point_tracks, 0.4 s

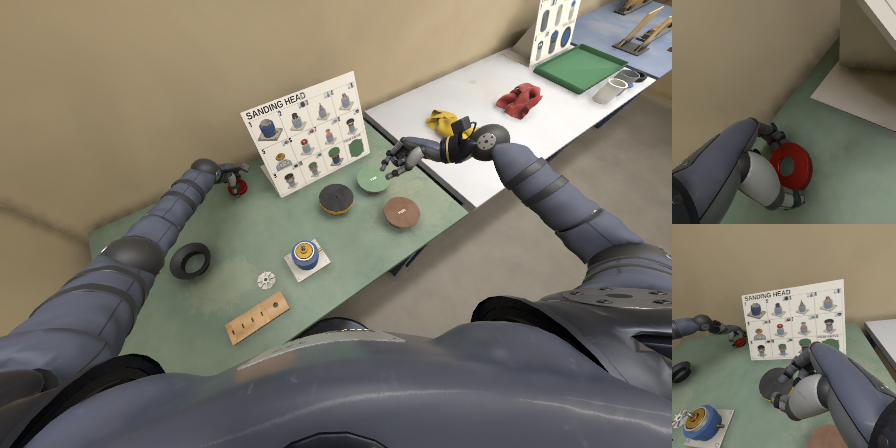R 135 -140 590, -67 58 45, -39 -80 45, 5, tips 16 33 125, 16 62 125, 7 44 75, -10 40 66, -21 39 60. L -377 -145 853, 0 49 87, 23 85 -47, 63, tips 15 -4 125, 24 -82 125, 6 -82 125, -10 -40 62, -21 -39 56. Base. Camera 690, 0 -49 -87
0: (425.3, 135.1, 0.535)
1: (388.7, 173.2, 0.584)
2: (384.0, 166.6, 0.595)
3: (0.016, 0.033, 0.125)
4: (0.016, 0.062, 0.125)
5: (0.007, 0.044, 0.075)
6: (-0.010, 0.040, 0.066)
7: (-0.021, 0.039, 0.060)
10: (222.2, 162.2, 0.749)
11: (236.2, 193.5, 0.834)
12: (235.8, 176.8, 0.873)
13: (0.015, -0.004, 0.125)
14: (0.024, -0.082, 0.125)
15: (0.006, -0.082, 0.125)
16: (-0.010, -0.040, 0.062)
17: (-0.021, -0.039, 0.056)
base: (0.000, 0.000, 0.000)

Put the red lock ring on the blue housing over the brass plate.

0: (425.3, 135.1, 0.535)
1: (388.7, 173.3, 0.584)
2: (384.0, 166.6, 0.595)
3: (0.016, 0.032, 0.125)
4: (0.016, 0.062, 0.126)
6: (-0.010, 0.041, 0.065)
10: (221.9, 161.5, 0.746)
11: (235.8, 191.5, 0.835)
12: (235.5, 177.7, 0.867)
13: (0.016, -0.026, 0.124)
14: (0.023, -0.071, 0.124)
15: (0.006, -0.071, 0.123)
16: (-0.010, -0.041, 0.057)
17: (-0.021, -0.041, 0.053)
